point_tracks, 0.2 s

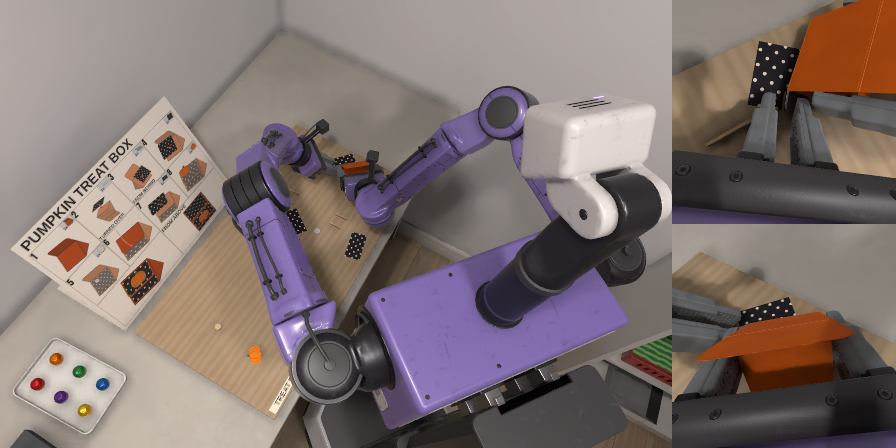R 52 -141 1233, -17 -49 85, 98 -16 10, 77. L -14 -150 1257, 56 15 81, 37 84 -41, 18. Base. Camera 1074, 8 -46 -88
0: (365.8, 188.5, 1.131)
1: (336.9, 171.2, 1.229)
2: (373.7, 165.5, 1.238)
10: (301.1, 153.5, 1.159)
11: (332.2, 171.4, 1.249)
12: (326.9, 160.0, 1.264)
base: (0.000, 0.000, 0.000)

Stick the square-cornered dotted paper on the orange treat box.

0: (368.6, 188.8, 1.118)
1: (340.8, 173.8, 1.220)
2: (375.6, 168.6, 1.228)
10: (302.9, 153.5, 1.162)
11: (333.7, 171.3, 1.252)
12: (328.4, 159.9, 1.268)
